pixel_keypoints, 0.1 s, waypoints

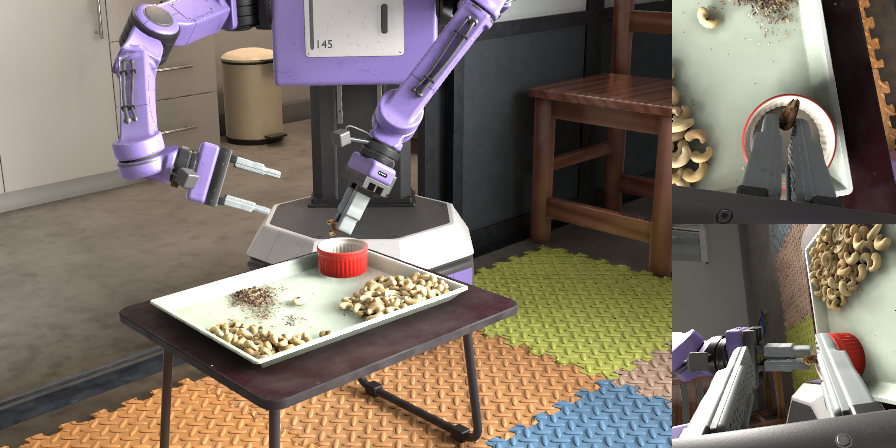R -111 -53 1553, 94 27 19, -28 96 0, 50. L 13 0 1669, -45 89 7, -37 -25 90, 11. Camera 884, -3 -95 -30

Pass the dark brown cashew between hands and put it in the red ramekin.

R359419500437419501425481500 L533409506503500505509507508
